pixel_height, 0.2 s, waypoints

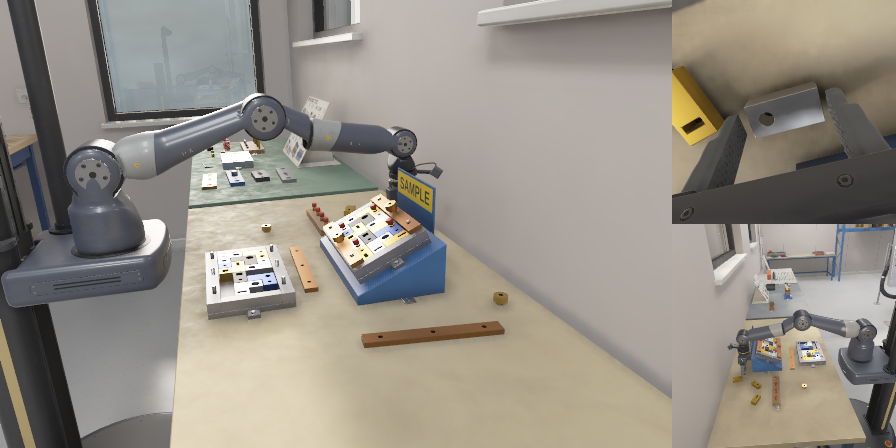R 174 430 1226, 12 99 3, 22 0 -97, 65. Base. Camera 457, -1 32 95, 100 3 0

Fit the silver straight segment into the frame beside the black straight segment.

R408226026500500500500 B500500500
